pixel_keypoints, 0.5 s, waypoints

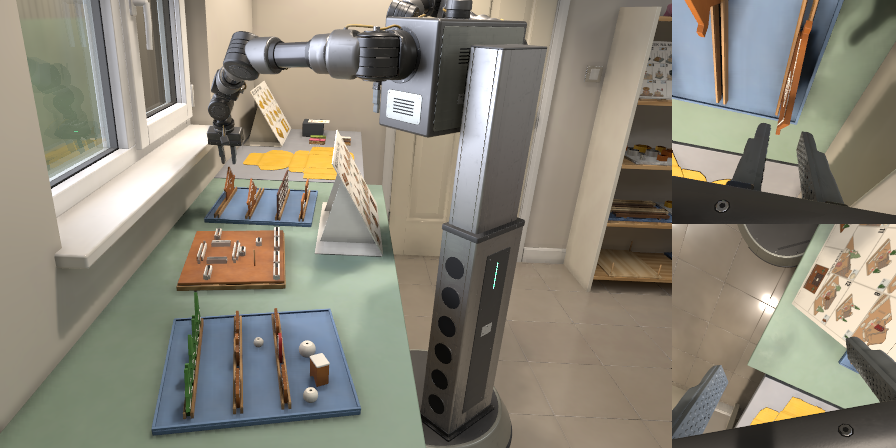R 178 -386 1715, -3 92 38, -77 22 -59, 110. L -369 -221 1785, -2 74 67, -100 -5 2, 26. Base. Camera 636, 3 -92 -38

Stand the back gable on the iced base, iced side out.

R555269500 L388378510386421510399421510 B500500500
